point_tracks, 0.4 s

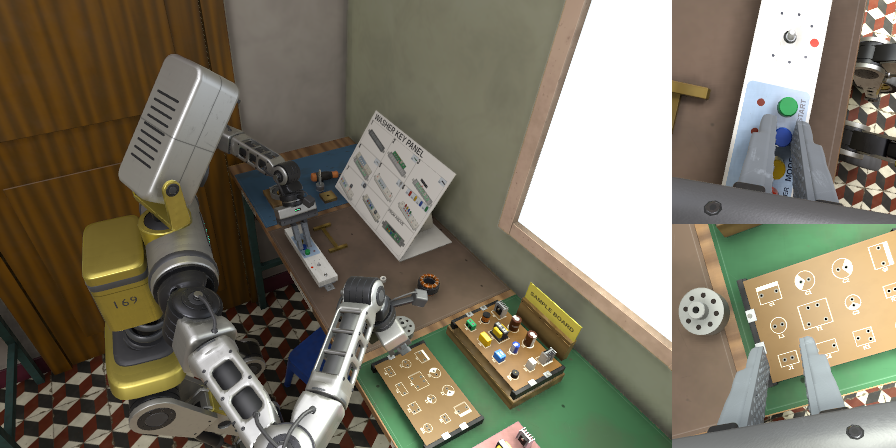R 131 246 951, 40 59 70, 37 60 -71, 25. L -92 57 1315, 21 94 26, -89 30 -34, 14. Base. Camera 932, 0 -77 -64
0: (379.3, 315.9, 0.867)
1: (393.2, 333.3, 0.968)
2: (403.6, 350.5, 0.935)
10: (293.0, 203.0, 1.284)
11: (297.6, 244.7, 1.309)
12: (308.4, 241.0, 1.321)
base: (0.000, 0.000, 0.000)

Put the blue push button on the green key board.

0: (379.4, 315.8, 0.868)
1: (393.3, 333.3, 0.968)
2: (403.7, 350.4, 0.936)
10: (293.0, 203.5, 1.285)
11: (295.2, 246.0, 1.309)
12: (310.7, 240.7, 1.325)
